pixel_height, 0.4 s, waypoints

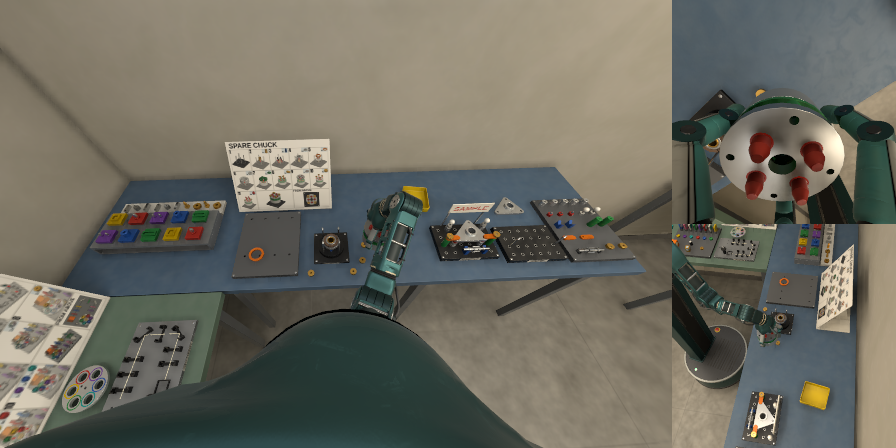R 147 688 442, 0 100 0, 41 0 -91, 96, tips 0 -58 153, 48 27 152, -48 28 152. Base. Head 8 54. Camera 836, 0 81 58, 100 0 0

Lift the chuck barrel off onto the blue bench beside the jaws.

R393244103500498500485t500546488i445465472m555464471 B500500500 E500500
